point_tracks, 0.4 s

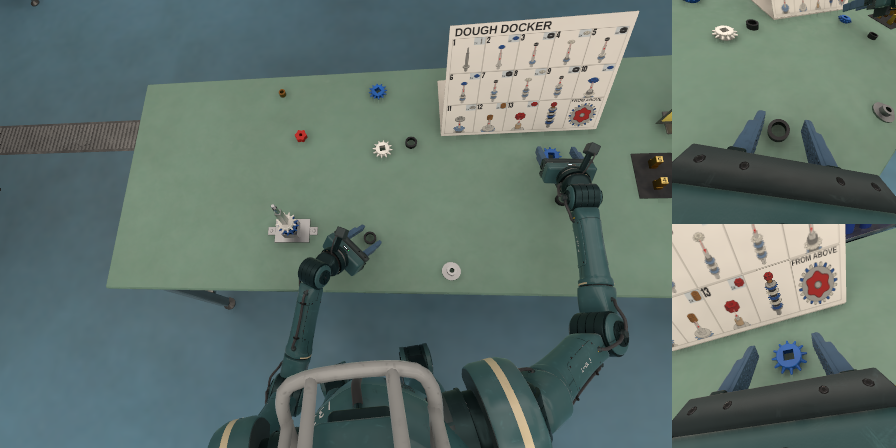R 585 -191 1067, 13 -63 76, 99 4 -14, 75. L 87 35 1071, 66 -38 65, 68 67 -30, 51. Base. Camera 1074, -13 -30 -94
0: (569.3, 175.4, 0.976)
1: (536.2, 150.7, 1.074)
2: (574.3, 151.2, 1.061)
10: (338.2, 255.5, 0.993)
11: (377.1, 245.2, 1.060)
12: (358.2, 227.0, 1.081)
base: (0.000, 0.000, 0.000)

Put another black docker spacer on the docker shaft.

0: (568.0, 174.6, 0.985)
1: (535.8, 149.9, 1.083)
2: (573.6, 150.6, 1.069)
10: (338.2, 255.5, 0.993)
11: (377.0, 245.2, 1.060)
12: (358.2, 227.0, 1.081)
